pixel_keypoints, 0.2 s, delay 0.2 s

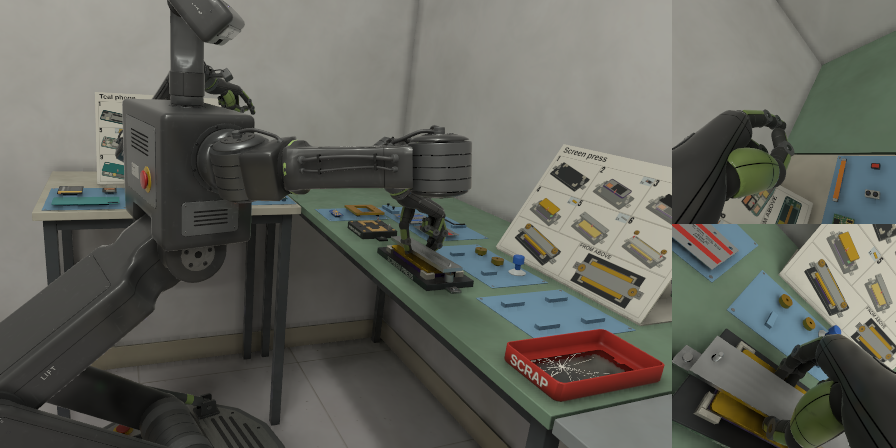R 182 49 1161, -3 97 22, 94 -5 34, 38, tips 14 20 124, 24 73 125, 6 73 125, -10 43 56, -22 42 51. L -295 -309 1578, 9 83 55, -51 52 -68, 0, tips 33 -78 94, 29 -110 121, 5 -40 64, -10 -37 59, -22 -38 55. Base. Camera 403, 8 -96 -28

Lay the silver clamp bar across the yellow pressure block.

R587455497573537502591535498t504530491i498484496m499484495r500500500l500500500 L391283500t500500501i500500500m500500500r500500500l500500500 B500500500
